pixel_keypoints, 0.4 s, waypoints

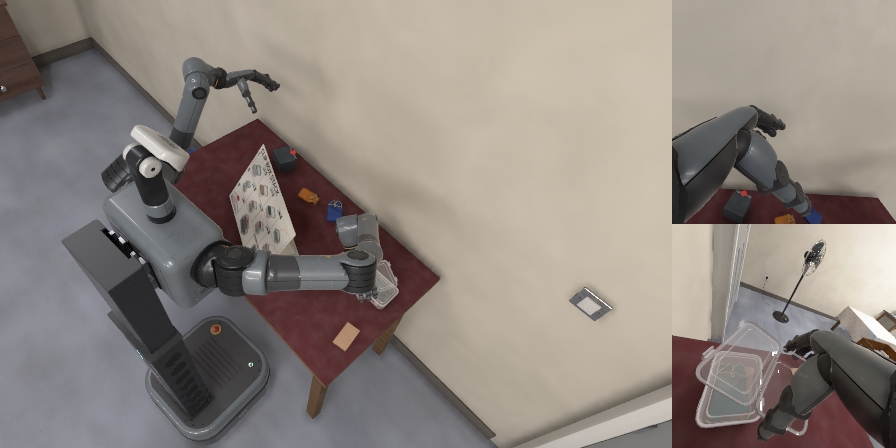R 100 195 1532, 8 55 83, 30 78 -55, 96, tips 16 -14 121, 29 109 122, 6 108 124, -18 109 120. L -231 -409 1451, 66 65 38, -51 76 -40, 96, tips 17 13 122, 29 -106 123, 6 -107 125, -18 -107 121. Base. Camera 1476, 10 -57 -81

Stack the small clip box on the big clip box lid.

R547556517534562511556593527t501525505i499485504m500493501r500496501 L401267500i500500500m500500500 B500500500
